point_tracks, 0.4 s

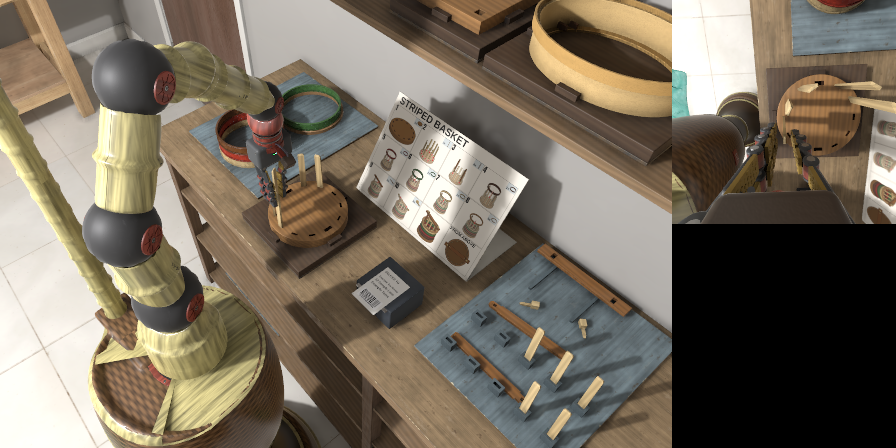R -145 -75 1426, 2 65 76, 78 -49 40, 22. Base. Camera 1223, -3 -64 -77
0: (269.8, 155.8, 1.334)
1: (267.9, 196.2, 1.417)
2: (282.0, 188.0, 1.434)
base: (0.000, 0.000, 0.000)

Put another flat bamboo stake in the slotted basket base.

0: (282.0, 151.1, 1.291)
1: (279.3, 193.0, 1.375)
2: (293.7, 184.7, 1.391)
